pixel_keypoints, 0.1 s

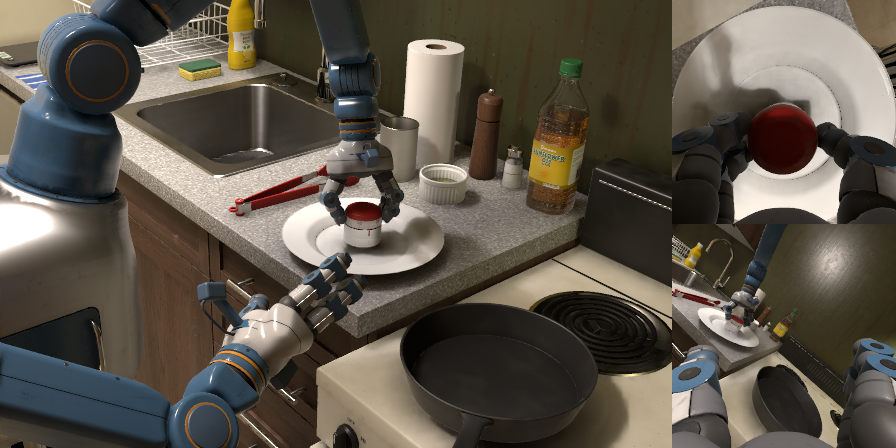R -42 78 943, 42 -56 71, 71 -28 -64, 115, tips 0 -72 116, 15 71 117, -15 71 117. L 43 -23 1388, 6 99 16, -96 10 -26, 52, tips 0 38 115, 16 -36 117, -15 -37 117. Camera 683, 3 -89 -46

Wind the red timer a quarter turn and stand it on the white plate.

R407712500423622498502582501t500500500i500500500m500499500 L520373502508485503541480500t500476490i497521493m505522491
